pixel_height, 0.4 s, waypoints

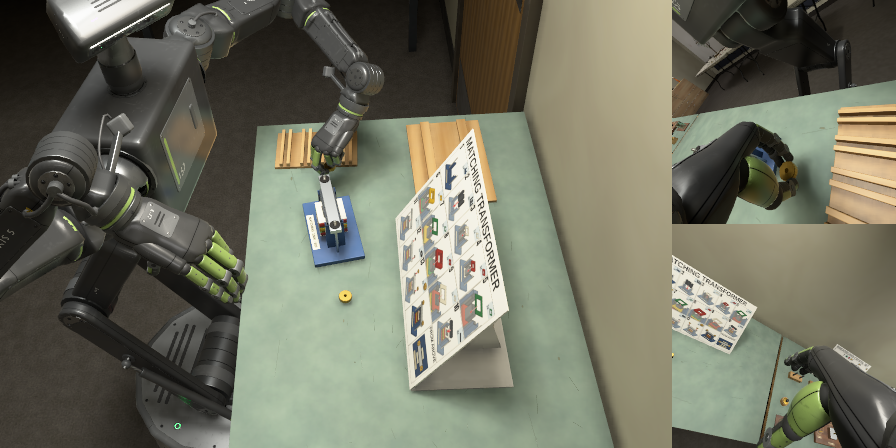R -227 734 540, 0 100 0, 98 0 -19, 96, tips 15 -12 123, 21 106 124, 4 106 125, -13 107 122, -28 104 102. L -89 1173 1161, 0 100 0, 76 0 65, 21, tips 15 -29 124, 23 -64 126, 6 -65 125, -10 -41 57, -22 -41 51. Base. Camera 1234, -5 77 64, 100 6 0

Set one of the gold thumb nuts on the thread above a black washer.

R195272500t500500500i500500500 L328150138501483503485t501490498i499507498m500504498r500498499l500500500 B500500500
